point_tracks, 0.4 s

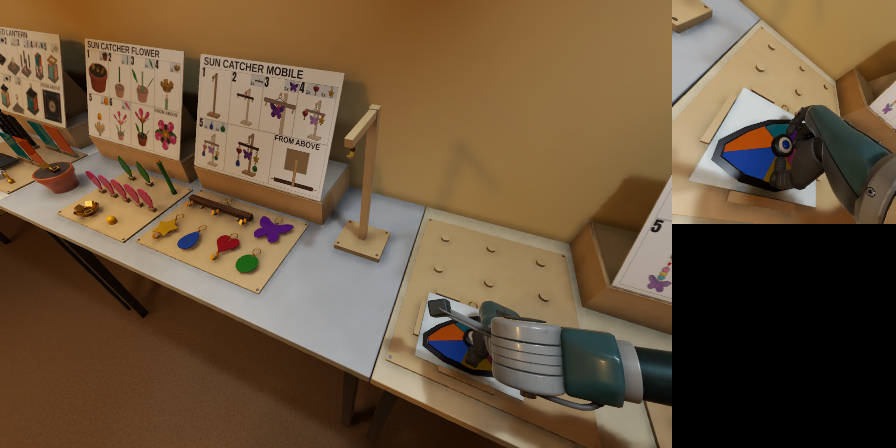R 261 221 526, -1 72 70, 54 -58 61, 24, tips 16 20 106, 17 74 108, 7 43 74, -10 40 66, -21 39 60. Base. Camera 537, 0 -71 -70
0: (500.3, 308.0, 0.443)
1: (470.7, 350.1, 0.513)
2: (476.2, 330.7, 0.539)
3: (0.016, 0.020, 0.106)
4: (0.017, 0.074, 0.108)
5: (0.007, 0.043, 0.074)
6: (-0.010, 0.040, 0.066)
7: (-0.021, 0.039, 0.060)
base: (0.000, 0.000, 0.000)

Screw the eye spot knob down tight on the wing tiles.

0: (500.3, 307.9, 0.443)
1: (471.4, 348.9, 0.515)
2: (475.5, 331.9, 0.538)
3: (0.017, 0.023, 0.106)
4: (0.017, 0.067, 0.108)
